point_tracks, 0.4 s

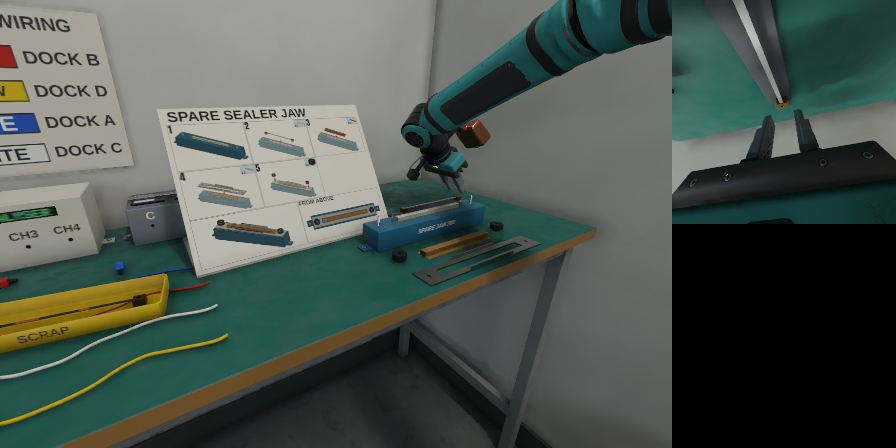R 339 -106 881, 58 58 58, -49 -31 81, 28. Camera 278, -1 -93 -37
0: (438.6, 155.3, 0.812)
1: (462.1, 187.2, 0.862)
2: (448.3, 183.5, 0.901)

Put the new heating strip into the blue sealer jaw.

0: (439.6, 164.6, 0.826)
1: (462.8, 195.1, 0.876)
2: (449.2, 191.1, 0.915)
